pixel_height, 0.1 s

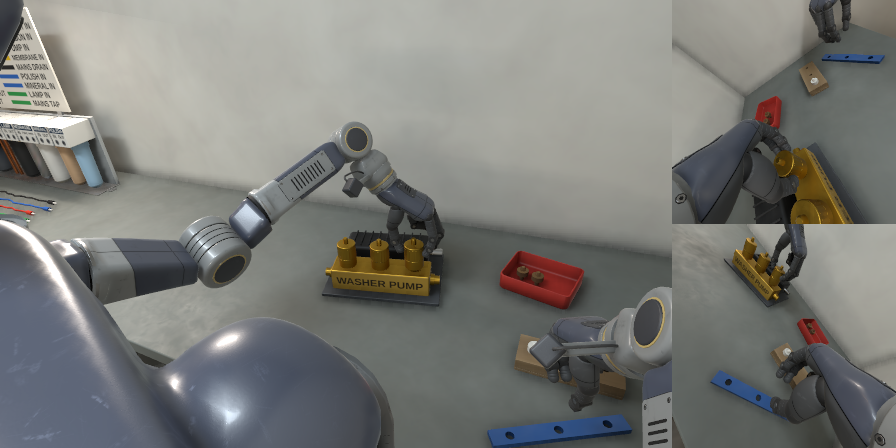R 248 499 374, 0 100 0, 0 0 100, 28, tips 15 26 125, 24 68 126, 7 69 126, -10 41 66, -22 39 59. L 99 484 698, 0 100 0, -96 0 28, 34, tips 15 -22 124, 24 -71 126, 6 -71 126, -10 -40 66, -21 -39 60. Base. Camera 594, -6 51 86, 99 11 0

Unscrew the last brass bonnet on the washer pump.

R567386096t500500500i500500500m500500500r500500500l500500500 L413247109500488500496t500497500i500502500m500501499r500500500l500500500 B500500500
